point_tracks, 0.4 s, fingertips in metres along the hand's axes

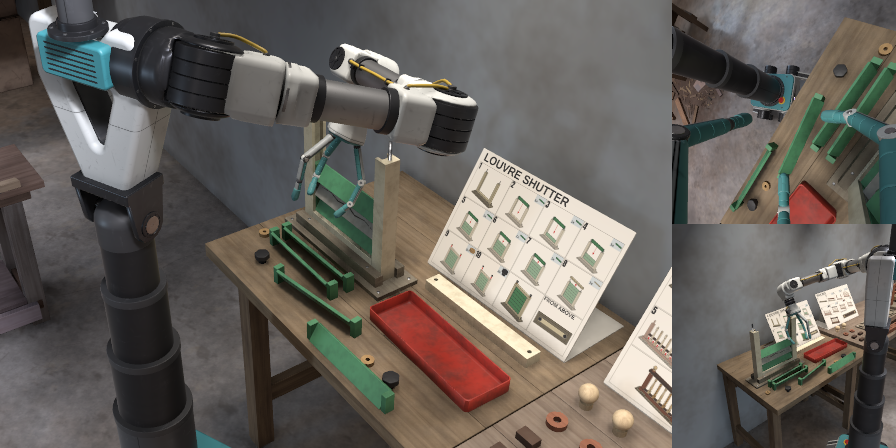R -45 -51 1779, -43 86 26, 70 13 70, 99, tips 0 -52 199, 51 30 199, -50 28 199. Base. Camera 1206, 0 -83 -56
0: (338.0, 148.0, 1.748)
1: (292.7, 194.1, 1.738)
2: (333.4, 202.8, 1.821)
3 thumb: (0.000, -0.052, 0.199)
4 index: (0.051, 0.030, 0.199)
5 middle: (-0.050, 0.028, 0.199)
base: (0.000, 0.000, 0.000)

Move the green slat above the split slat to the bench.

0: (342.9, 116.0, 1.822)
1: (301.1, 160.7, 1.814)
2: (337.9, 169.8, 1.893)
4 index: (0.045, 0.026, 0.199)
5 middle: (-0.046, 0.026, 0.199)
